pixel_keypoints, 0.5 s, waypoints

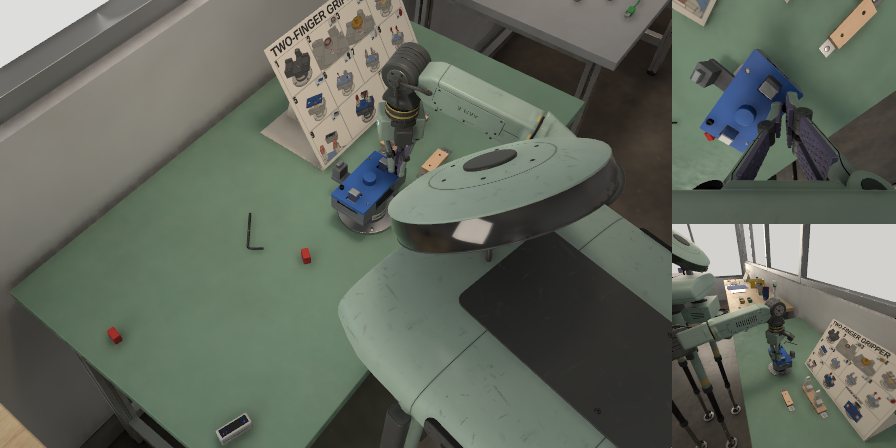R 121 -122 1391, -1 60 80, 100 -6 5, 4. Base. Camera 1173, 0 -60 -80

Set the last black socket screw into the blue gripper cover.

R564348503555411503564410503 B500500500
